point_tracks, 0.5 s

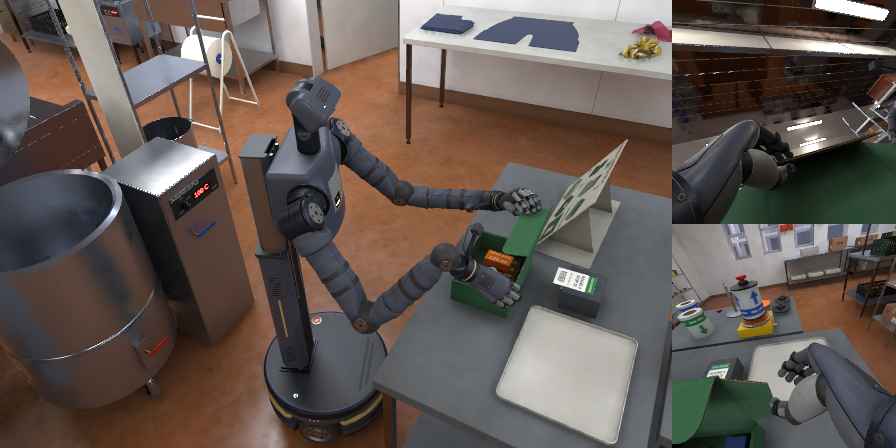R 462 165 1401, 59 23 78, 63 48 -61, 32, tips 15 23 124, 21 70 126, 4 70 125, -12 71 122, -27 73 109. L 589 -28 1605, 35 64 -68, -1 73 69, 8, tips 16 -38 124, 22 -58 126, 4 -62 127, -13 -65 124, -27 -63 111. Base. Camera 2104, -8 -77 -63
0: (491.9, 278.0, 1.307)
1: (499.7, 279.2, 1.417)
2: (515.9, 289.9, 1.385)
3: (0.015, 0.023, 0.124)
4: (0.021, 0.070, 0.126)
5: (0.004, 0.070, 0.125)
6: (-0.012, 0.071, 0.122)
7: (-0.027, 0.073, 0.109)
10: (504.7, 190.3, 1.686)
11: (525.9, 217.1, 1.614)
12: (528.3, 210.4, 1.595)
13: (0.016, -0.038, 0.124)
14: (0.022, -0.058, 0.126)
15: (0.004, -0.062, 0.127)
16: (-0.013, -0.065, 0.124)
17: (-0.027, -0.063, 0.111)
base: (0.000, 0.000, 0.000)

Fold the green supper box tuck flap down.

0: (491.9, 277.7, 1.308)
1: (499.8, 279.1, 1.417)
2: (515.9, 289.7, 1.385)
4: (0.021, 0.069, 0.125)
6: (-0.013, 0.072, 0.122)
7: (-0.027, 0.072, 0.109)
10: (490.5, 166.8, 1.706)
11: (504.0, 200.5, 1.663)
12: (513.2, 189.0, 1.621)
13: (0.016, -0.023, 0.124)
14: (0.021, -0.074, 0.124)
15: (0.004, -0.072, 0.125)
16: (-0.012, -0.072, 0.121)
17: (-0.027, -0.073, 0.109)
